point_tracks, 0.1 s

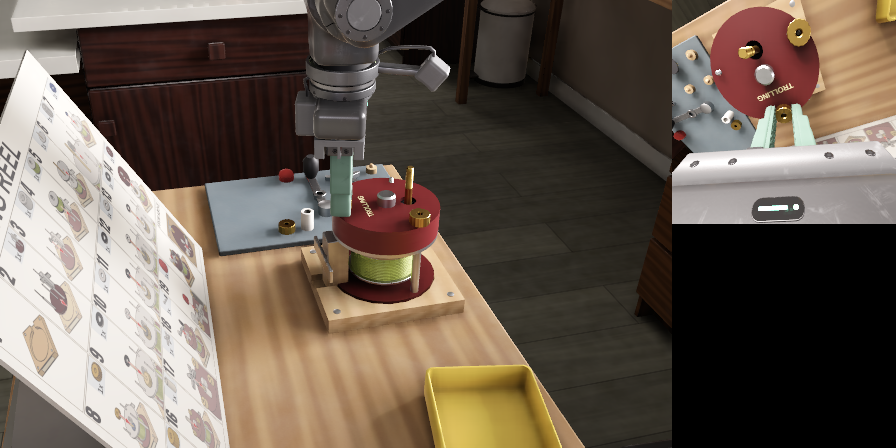R 6 -27 784, 0 85 53, -6 53 -85, 18. Camera 515, 1 -85 -53
0: (341.4, 89.3, 0.721)
1: (341.4, 187.9, 0.801)
2: (339.4, 206.2, 0.768)

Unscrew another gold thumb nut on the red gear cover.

0: (341.6, 89.4, 0.720)
1: (342.0, 184.6, 0.806)
2: (339.4, 210.1, 0.761)
